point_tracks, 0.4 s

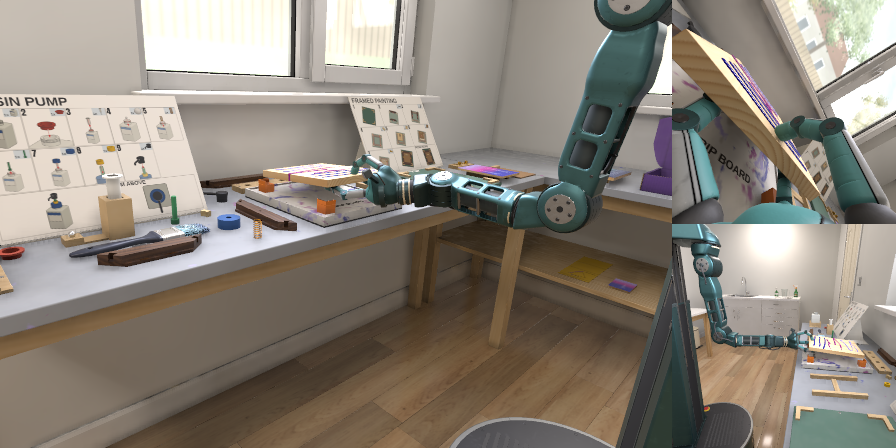R 38 -136 1124, -66 -44 61, 72 -60 35, 87, tips 0 -76 151, -2 -1 134, -67 38 152. Base. Camera 1086, 5 -95 -31
0: (385.3, 187.1, 1.051)
1: (334.9, 180.6, 1.106)
2: (365.4, 156.8, 1.143)
3: (0.000, -0.076, 0.151)
4: (-0.002, -0.001, 0.134)
5: (-0.067, 0.038, 0.152)
base: (0.000, 0.000, 0.000)

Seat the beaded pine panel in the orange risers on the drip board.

0: (385.8, 189.0, 1.052)
1: (334.7, 182.1, 1.105)
2: (366.1, 157.4, 1.143)
3: (0.000, -0.072, 0.153)
4: (-0.015, -0.008, 0.118)
5: (-0.062, 0.034, 0.154)
